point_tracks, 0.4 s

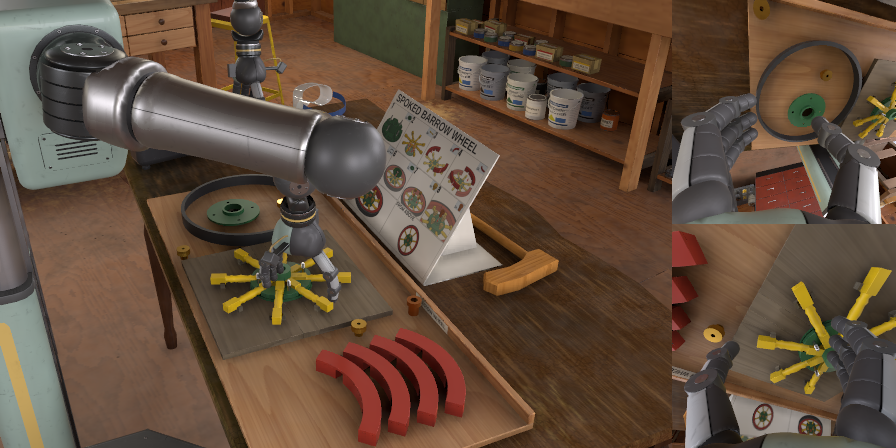R -62 108 1290, 1 80 59, -89 -27 38, 106, tips 0 -63 146, 23 61 147, 0 61 147, -23 61 147. L -203 -258 1728, 3 96 27, 43 23 -87, 64, tips 0 42 145, 23 -39 147, 0 -39 147, -23 -39 147. Base. Camera 1587, 0 -87 -49
0: (298.3, 229.5, 1.219)
1: (331.6, 292.8, 1.266)
2: (271.2, 272.0, 1.314)
3: (0.000, -0.063, 0.146)
4: (0.023, 0.061, 0.147)
5: (0.000, 0.061, 0.147)
6: (-0.023, 0.061, 0.147)
10: (248.6, 66.6, 1.695)
11: (257.6, 118.8, 1.691)
12: (246.1, 115.3, 1.764)
13: (0.000, 0.042, 0.145)
14: (0.023, -0.039, 0.147)
15: (0.000, -0.039, 0.147)
16: (-0.023, -0.039, 0.147)
base: (0.000, 0.000, 0.000)

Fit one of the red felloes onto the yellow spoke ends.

0: (341.7, 237.3, 1.193)
1: (353.0, 310.2, 1.220)
2: (332.4, 276.3, 1.299)
3: (0.000, -0.054, 0.146)
4: (0.023, 0.043, 0.147)
5: (0.000, 0.043, 0.147)
6: (-0.023, 0.043, 0.147)
